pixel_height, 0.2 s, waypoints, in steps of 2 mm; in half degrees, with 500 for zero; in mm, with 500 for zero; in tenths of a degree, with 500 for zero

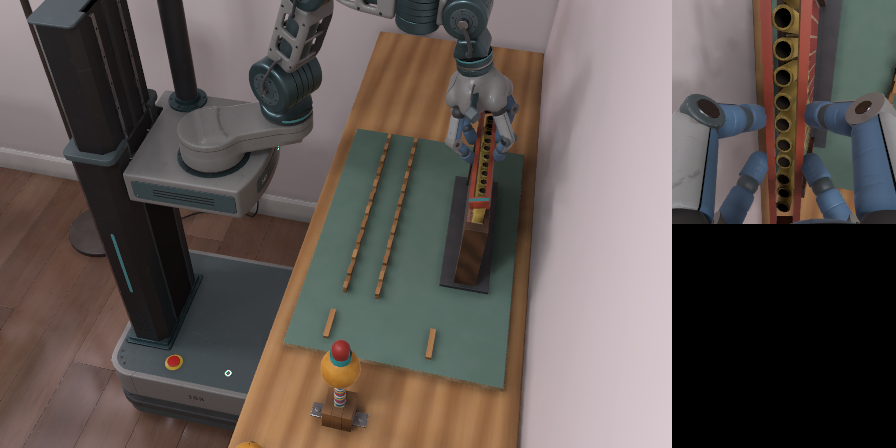R 270 805 943, 25 97 -7, -52 19 84, 48, tips 0 -32 157, 35 0 158, 0 35 157, -32 0 158. Base. Camera 1877, 0 73 68, 100 -1 0

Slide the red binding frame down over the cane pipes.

R485144535500500501485t500504499i492500498m500491497r506500498
